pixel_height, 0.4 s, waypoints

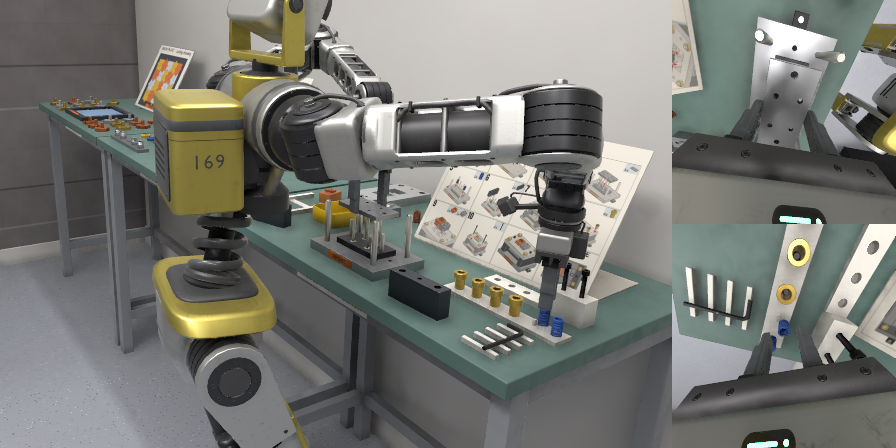R 356 429 961, 0 100 0, 42 0 91, 34. L 79 374 1251, 0 100 0, -82 0 -58, 58. Base. Camera 488, 1 32 95, 100 -4 0

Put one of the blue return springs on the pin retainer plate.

R545307039 L366216086500500500488 B500500500
